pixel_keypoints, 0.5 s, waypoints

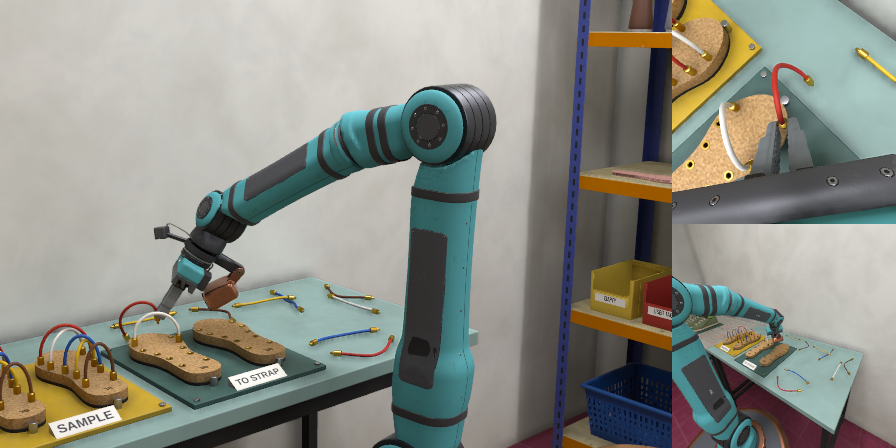R -342 172 1790, -54 83 11, -15 -22 96, 10. Camera 627, 1 -98 -21

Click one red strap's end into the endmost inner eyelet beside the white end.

R377568491341642493340637487
